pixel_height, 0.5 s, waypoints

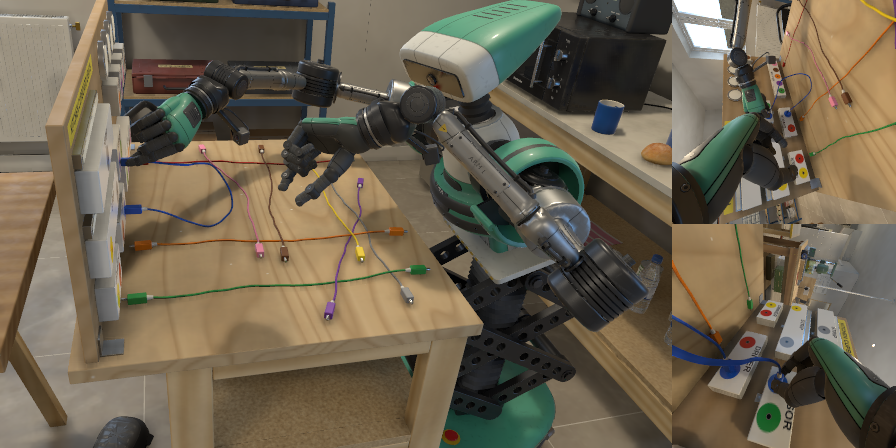R -298 418 896, -84 48 -27, 27 -7 -96, 0, tips 20 36 124, 16 57 126, 7 46 63, -10 43 56, -22 42 51. L -27 388 767, -58 71 -40, 57 1 -82, 18, tips 16 -24 125, 15 -70 125, 6 -43 74, -10 -40 66, -21 -39 60. Base. Camera 569, 4 50 87, 100 -9 0

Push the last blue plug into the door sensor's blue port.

R131158149500501500500t500510497i502490496m500499500r500500500l501499500 L291190180500500500500t500500500i500500500m500501499r500500500l500500500 B500500500
